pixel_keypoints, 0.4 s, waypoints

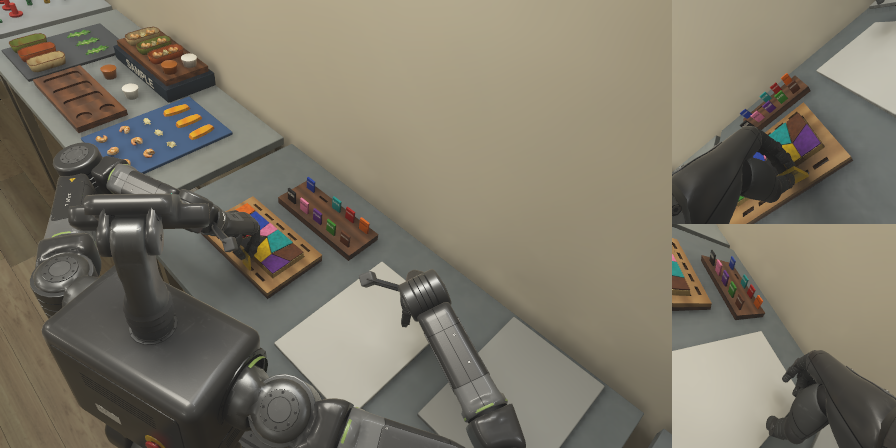R 152 178 1048, -7 68 73, 30 -68 67, 34, tips 15 13 124, 15 81 126, 6 43 74, -10 40 66, -22 39 60. L -211 67 1165, -6 68 73, -72 47 -51, 1, tips 15 -38 124, 24 -54 126, 6 -55 125, -10 -43 56, -22 -41 51. Base. Camera 986, 6 -69 -73

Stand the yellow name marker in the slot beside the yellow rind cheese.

R582572500568642498573607502t500500500i500500500m500500500r500500500l500500500 L407489500408544503413539500t502489496i498506498m500506497r500500499l501501501 B500500500
